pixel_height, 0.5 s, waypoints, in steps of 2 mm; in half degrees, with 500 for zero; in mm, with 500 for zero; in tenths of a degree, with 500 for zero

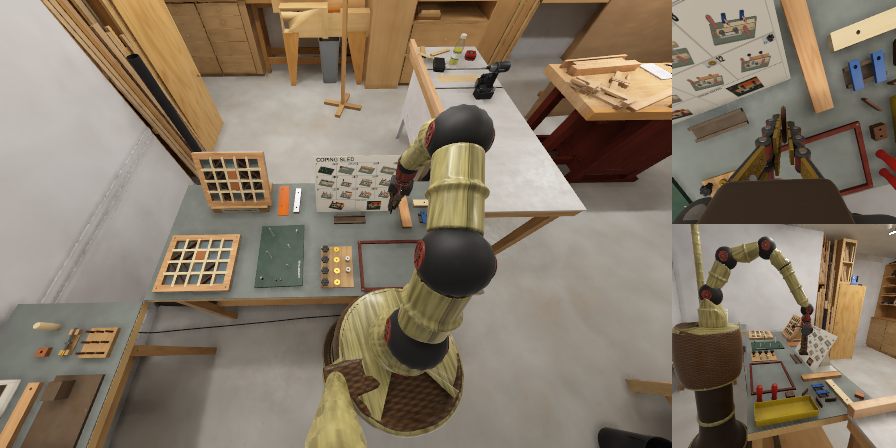R 271 882 604, 0 100 1, 96 0 -29, 7. Base. Camera 1891, 0 87 50, 100 0 0

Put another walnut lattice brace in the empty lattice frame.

R359227503499513501493 B500500500
